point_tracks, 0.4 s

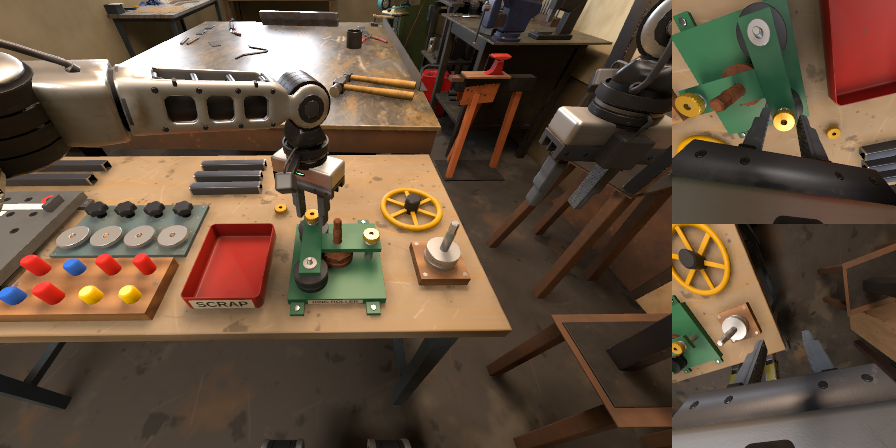R 323 -39 388, 0 70 72, 99 7 -7, 50. L -45 -19 503, 0 70 71, -89 -33 33, 38. Base. Head 0 46. Camera 1232, 0 -70 -72
0: (619.0, 115.2, 0.302)
1: (531.1, 194.8, 0.391)
2: (581.5, 198.0, 0.386)
10: (306.2, 157.4, 0.417)
11: (298.4, 208.2, 0.512)
12: (324.6, 217.9, 0.493)
base: (0.000, 0.000, 0.000)
head: (0.000, 0.798)

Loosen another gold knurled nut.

0: (618.9, 115.0, 0.302)
1: (531.0, 194.7, 0.391)
2: (581.4, 197.8, 0.386)
10: (305.8, 157.4, 0.417)
11: (301.8, 212.1, 0.505)
12: (320.4, 213.9, 0.501)
head: (0.001, 0.795)
